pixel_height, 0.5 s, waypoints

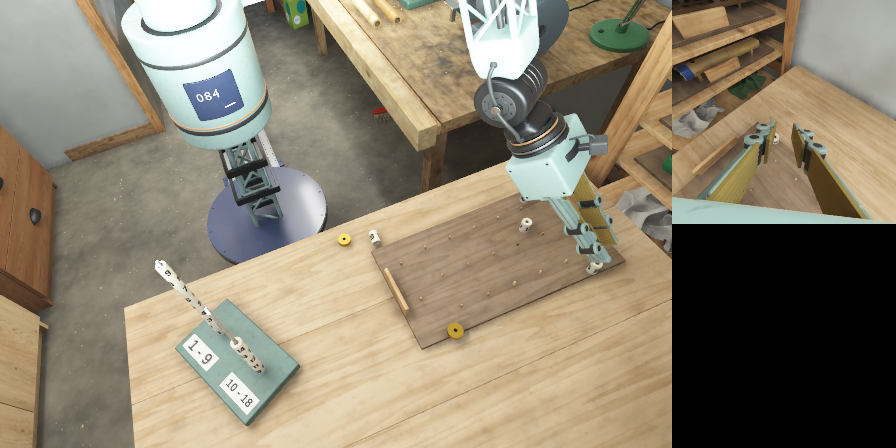R 400 688 407, 54 75 -38, -58 0 -82, 32. Camera 805, -10 81 58, 99 12 0

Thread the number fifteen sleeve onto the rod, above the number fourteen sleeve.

R606247094500497499500
